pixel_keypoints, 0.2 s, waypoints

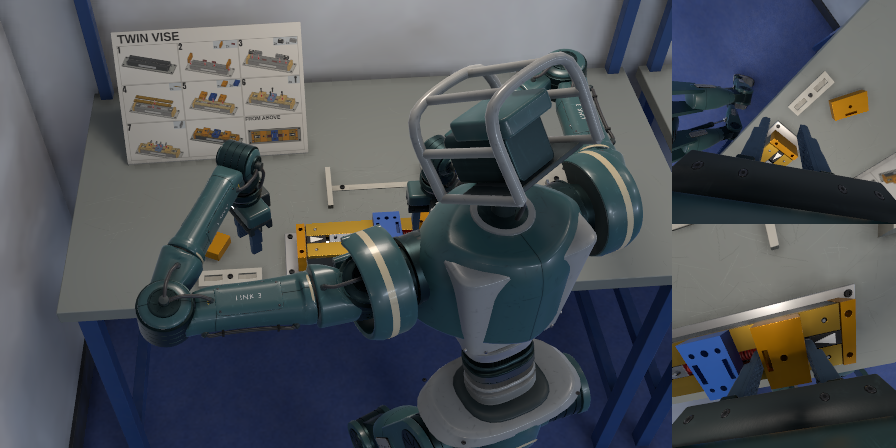R 198 6 1771, 1 65 76, 100 -5 4, 56. L -163 28 1611, 1 65 76, -57 -62 54, 39. Base. Camera 1409, -1 -66 -75

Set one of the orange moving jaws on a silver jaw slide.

R599445500572506500616502501 L401455513397496518417542506 B500500500
